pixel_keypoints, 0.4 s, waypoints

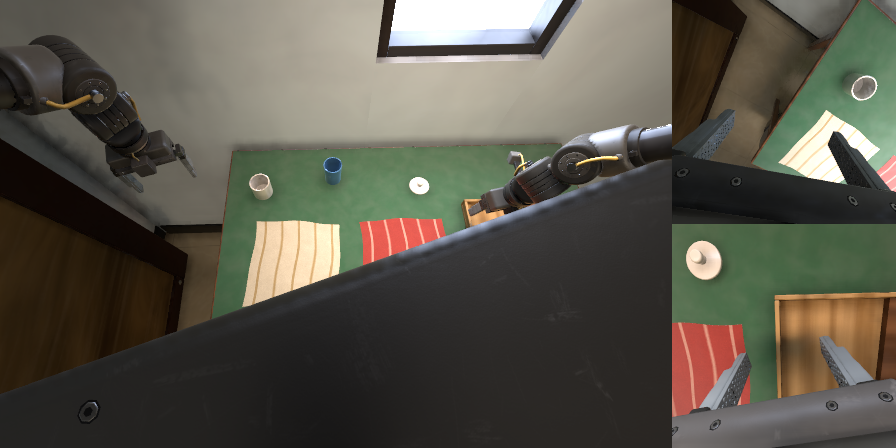R 405 -43 832, -4 21 98, 97 -21 9, 81. L -385 -102 710, 0 41 91, 94 -31 14, 110. Base. Head -20 66. Camera 861, 0 -41 -91

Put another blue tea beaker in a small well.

R611424531576455526611443527 L299381500 B500500500 E500500
